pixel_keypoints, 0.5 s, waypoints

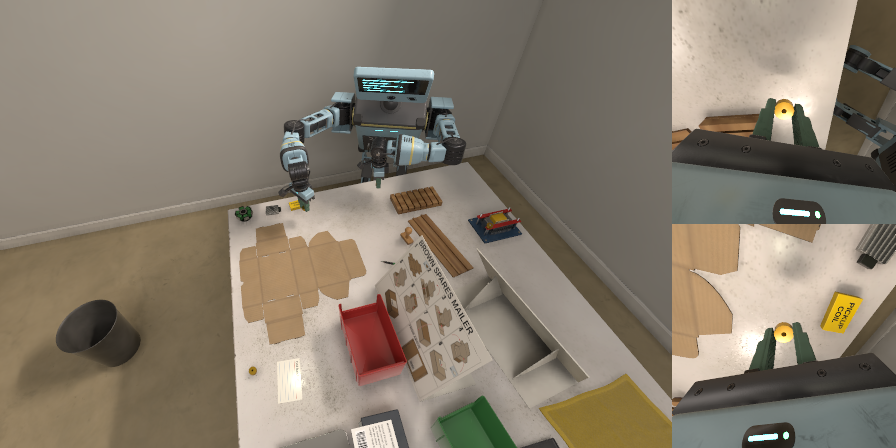R -140 -77 1425, 5 64 77, -70 -53 49, 25. L 204 -195 1539, 9 63 77, 5 -77 63, 24. Base. Camera 1107, -3 -66 -75

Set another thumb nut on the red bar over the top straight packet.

R471402526476434531473432518 L570422447568447448572449460 B500500500
